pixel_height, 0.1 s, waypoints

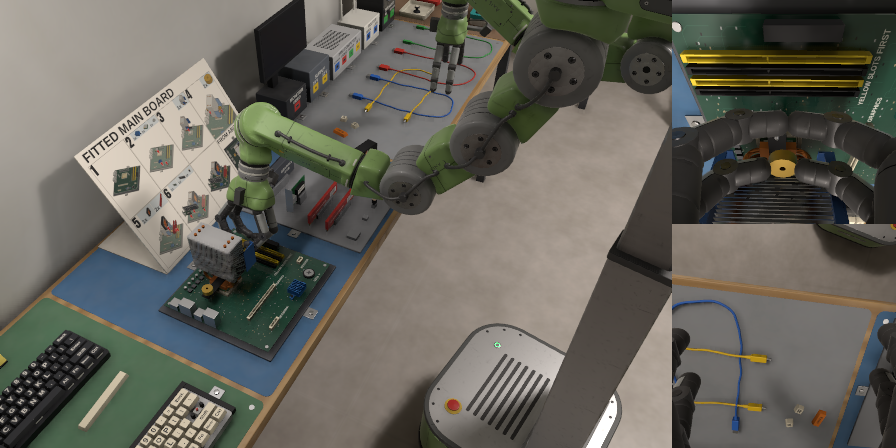R 263 746 1322, 0 100 0, -32 0 -95, 126, tips 18 -74 147, 18 74 147, -18 74 147, -18 -74 147. L -201 868 857, -18 94 -30, 87 1 -48, 0, tips 18 8 130, 18 -5 130, -18 -16 131, -18 16 131. Base. Camera 930, -1 69 72, 100 2 0

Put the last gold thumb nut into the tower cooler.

R446072184500501500500 L241247051500498502500t500498499i500503499m500505498r500496498 B500500500
